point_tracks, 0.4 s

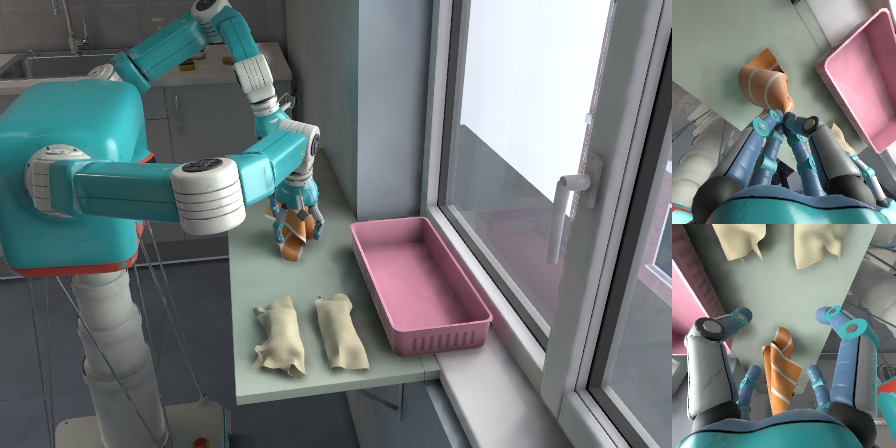R -82 -1 1270, -5 71 70, -81 -44 38, 89, tips 0 -51 123, 51 0 123, 0 51 123, -51 0 123. L -116 -148 1426, 29 82 49, 92 -37 9, 0, tips 0 6 125, 8 0 127, 0 -7 128, -4 0 124. Base. Camera 768, -1 -88 -47
0: (295.7, 178.3, 1.185)
1: (316.6, 234.2, 1.249)
2: (274.8, 211.0, 1.291)
3: (0.000, -0.051, 0.123)
4: (0.051, 0.000, 0.123)
5: (0.000, 0.051, 0.123)
6: (-0.051, 0.000, 0.123)
10: (267.3, 112.2, 1.367)
11: (288.9, 157.7, 1.427)
12: (280.9, 160.8, 1.426)
13: (0.000, 0.006, 0.125)
14: (0.008, 0.000, 0.127)
15: (0.000, -0.007, 0.128)
16: (-0.004, 0.000, 0.124)
base: (0.000, 0.000, 0.000)

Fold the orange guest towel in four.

0: (295.4, 177.6, 1.189)
1: (316.5, 233.5, 1.252)
2: (274.6, 210.6, 1.294)
3: (0.000, -0.052, 0.123)
4: (0.052, 0.000, 0.123)
5: (0.000, 0.052, 0.123)
6: (-0.052, 0.000, 0.123)
10: (267.8, 113.1, 1.375)
11: (288.8, 158.5, 1.435)
12: (280.8, 161.5, 1.433)
13: (0.000, -0.020, 0.106)
14: (-0.031, 0.000, 0.096)
15: (0.000, 0.034, 0.096)
16: (0.028, 0.000, 0.095)
